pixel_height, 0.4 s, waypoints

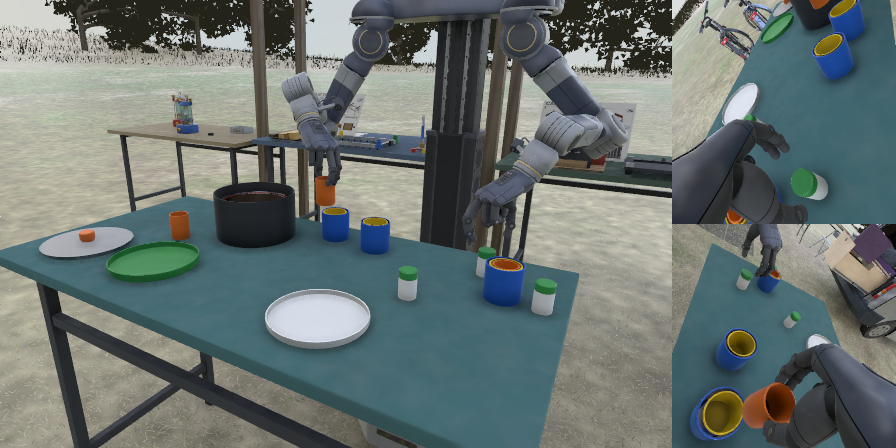R -25 256 1105, 0 100 0, 51 0 -86, 41, tips 15 15 124, 24 72 126, 6 72 126, -9 40 59, -21 39 54. L 324 329 911, 0 100 0, 99 0 14, 64, tips 15 -7 125, 24 -86 125, 6 -86 125, -10 -41 66, -22 -39 59. Base. Camera 426, 0 32 95, 100 0 0

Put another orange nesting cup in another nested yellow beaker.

R361181169500500499485t501518497i499492498m499491497r499501498l500502497 L489232097500499500500t500501500i500500500m500500500r500500499l500500500 B500500500
